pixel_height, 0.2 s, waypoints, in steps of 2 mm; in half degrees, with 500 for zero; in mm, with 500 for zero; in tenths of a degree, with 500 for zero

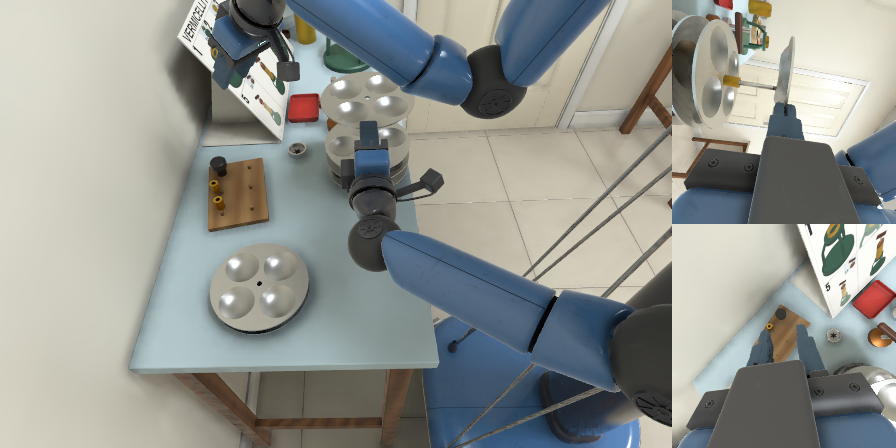R -194 357 599, -51 80 32, 59 6 80, 33. L 26 435 531, 1 -3 100, 0 -100 -3, 3. Base. Camera 1442, -5 79 61, 100 6 0

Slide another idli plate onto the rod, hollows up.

R230072543 L367132501500500500497 B500500500
